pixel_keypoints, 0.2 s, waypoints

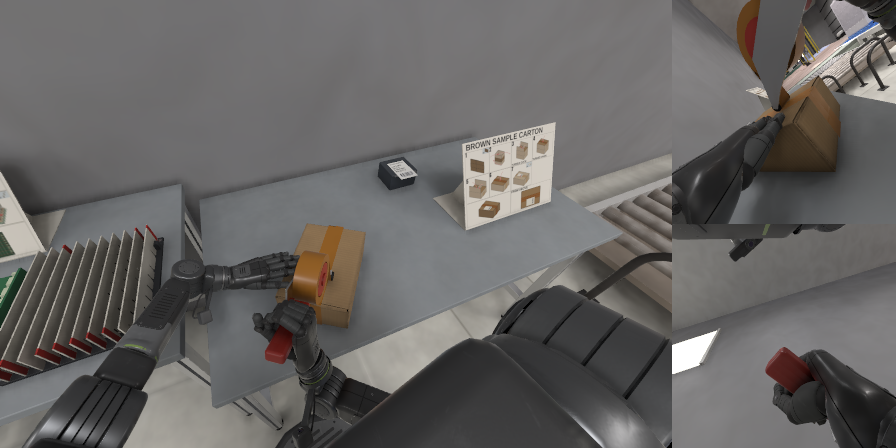R -134 152 452, -84 -54 -3, 49 -74 -46, 0, tips 27 52 113, 21 43 90, 6 32 76, -8 27 73, -20 28 73. L -168 179 735, 41 50 76, -84 54 10, 30, tips 55 -104 75, 26 -144 97, 4 -153 102, -18 -145 97, -40 -123 85. Base. Head -32 46. Camera 701, 0 -69 -72

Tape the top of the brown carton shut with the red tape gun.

R473732469409684464413675461t502514493i499494495m500500496r500500498l501497493 L413574510434603507444593510t500500501i499507507m499509509r501503504l501500500 B500500500 E501500
